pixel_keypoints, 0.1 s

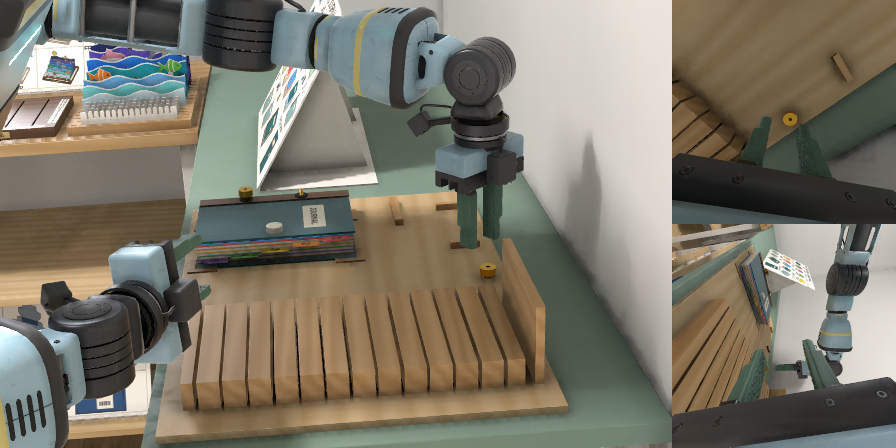R -149 46 1172, 31 -30 90, -14 -95 -27, 45. L 180 12 1400, 5 92 38, 74 -29 60, 32. Base. Camera 628, -5 -92 -38

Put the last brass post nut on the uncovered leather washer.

R304627500 L644378500657504500630523500 B500500500
